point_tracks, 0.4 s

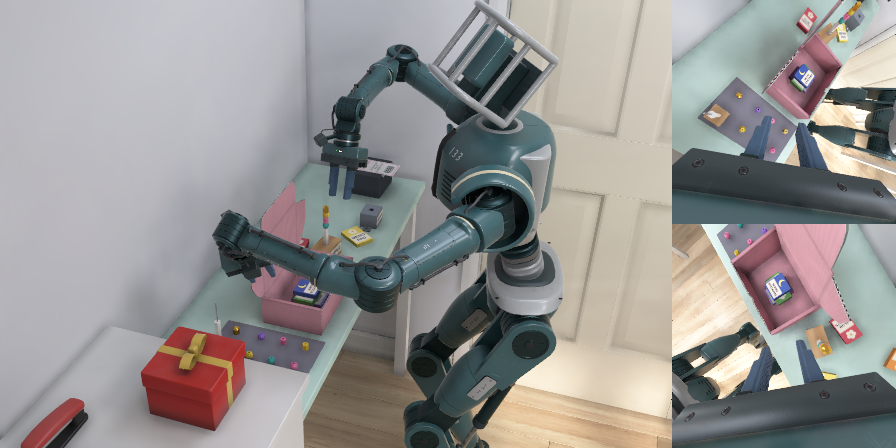R 10 -78 2012, -12 97 20, -80 -22 56, 34. L -161 108 1736, 19 44 88, 96 -28 -7, 34. Base. Camera 1222, 0 -85 -53
0: (344.8, 144.5, 1.988)
1: (347.7, 194.1, 1.997)
2: (330.4, 189.9, 2.027)
10: (244.4, 250.0, 1.630)
11: (272.5, 269.5, 1.734)
12: (248.6, 276.5, 1.737)
base: (0.000, 0.000, 0.000)

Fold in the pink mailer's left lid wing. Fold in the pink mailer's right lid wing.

0: (319.5, 124.2, 2.017)
1: (323.2, 173.1, 2.026)
2: (303.3, 169.8, 2.042)
10: (221.8, 261.1, 1.657)
11: (253.2, 276.4, 1.761)
12: (230.6, 272.6, 1.776)
